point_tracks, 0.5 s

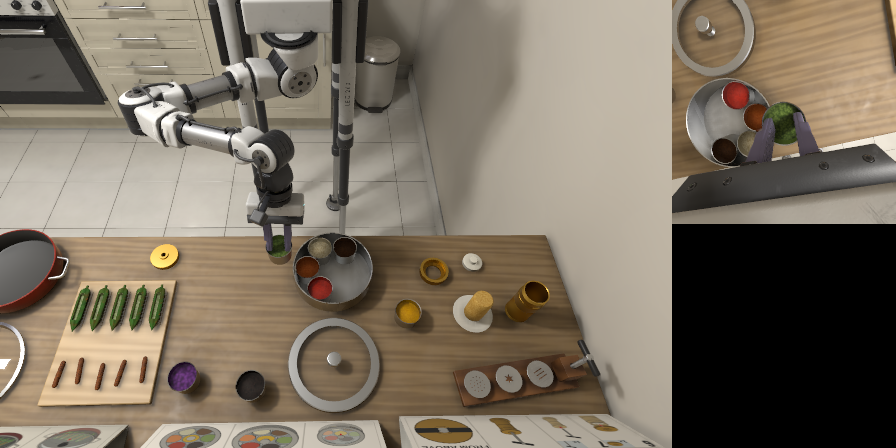R -124 44 877, -3 79 61, -100 -3 -1, 28. Base. Camera 883, 2 -56 -83
0: (274.3, 197.4, 0.803)
1: (288.7, 243.6, 0.877)
2: (266.8, 243.0, 0.877)
base: (0.000, 0.000, 0.000)

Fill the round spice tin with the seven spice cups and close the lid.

0: (332.4, 202.1, 0.803)
1: (347.3, 244.8, 0.882)
2: (324.4, 249.8, 0.873)
